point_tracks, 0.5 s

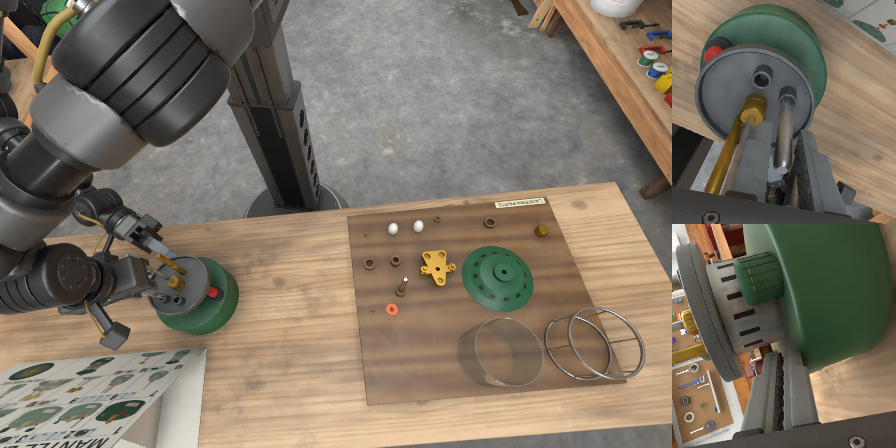R -352 78 714, 83 55 -1, -19 29 94, 3. L -338 115 569, -1 26 97, -93 36 -11, 19. Base. Camera 735, -6 -45 -89
0: (130.0, 228.0, 0.715)
1: (173.7, 257.2, 0.703)
2: (176.5, 259.2, 0.725)
10: (94.1, 283.3, 0.454)
11: (131.2, 292.9, 0.567)
12: (153.4, 284.4, 0.572)
base: (0.000, 0.000, 0.000)

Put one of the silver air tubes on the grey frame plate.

0: (130.1, 228.3, 0.717)
1: (173.6, 257.5, 0.705)
2: (176.9, 259.7, 0.730)
10: (90.0, 282.7, 0.447)
11: (126.6, 293.1, 0.561)
12: (152.8, 283.0, 0.566)
